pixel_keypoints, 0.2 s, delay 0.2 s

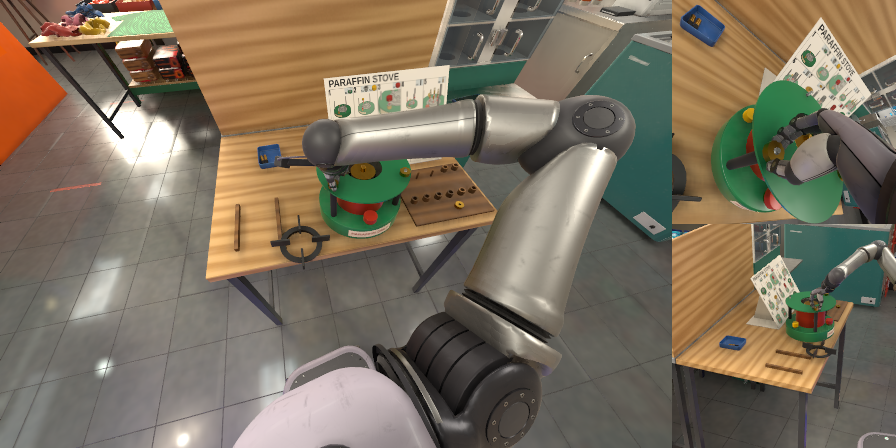R -5 -101 543, 0 57 82, 25 -79 55, 16, tips 8 24 104, 20 53 105, 8 53 105, -9 36 47. Base. Head -22 55. Camera 563, 0 -57 -82

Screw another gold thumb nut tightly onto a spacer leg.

R496371498495441507498432491t518535481i497482492m496482491r500500500 B500500500 E500500
